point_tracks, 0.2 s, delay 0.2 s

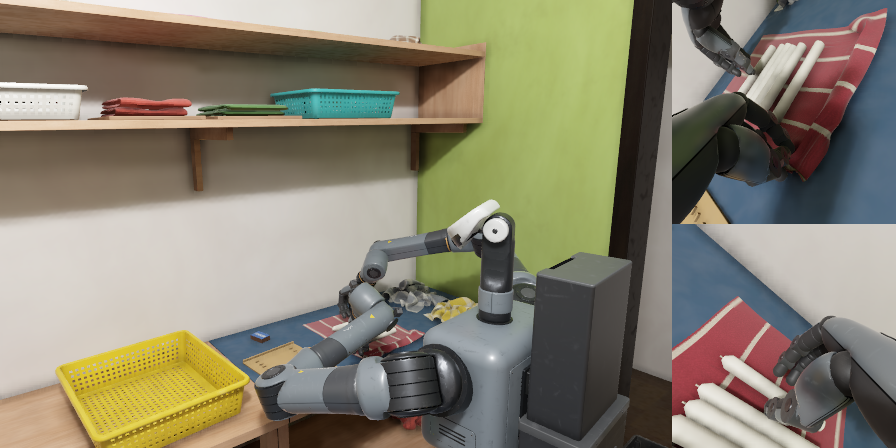R 47 303 1597, 2 98 21, -62 -16 77, 25, tips 17 26 124, 25 67 125, 6 68 125, -14 68 121. L 83 365 1389, 1 98 19, 12 19 -97, 0, tips 19 -58 117, 25 -65 123, 6 -42 122, -13 -53 121. Base. Camera 663, -2 -98 -20
0: (348.9, 279.9, 1.571)
1: (353.6, 316.4, 1.579)
2: (344.9, 312.3, 1.614)
3: (0.017, 0.026, 0.124)
4: (0.025, 0.067, 0.125)
5: (0.006, 0.068, 0.125)
6: (-0.014, 0.068, 0.121)
10: (363.8, 310.2, 1.365)
11: (364.4, 351.1, 1.379)
12: (363.1, 348.0, 1.398)
13: (0.019, -0.058, 0.117)
14: (0.025, -0.065, 0.123)
15: (0.006, -0.042, 0.122)
16: (-0.013, -0.053, 0.121)
base: (0.000, 0.000, 0.000)

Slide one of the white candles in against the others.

0: (358.1, 282.7, 1.534)
1: (363.0, 320.1, 1.542)
2: (353.8, 315.9, 1.576)
4: (0.025, 0.068, 0.125)
6: (-0.015, 0.068, 0.121)
10: (363.9, 310.2, 1.365)
11: (364.4, 351.1, 1.379)
12: (363.2, 348.0, 1.398)
13: (0.021, -0.070, 0.110)
14: (0.024, -0.054, 0.120)
15: (0.006, -0.038, 0.119)
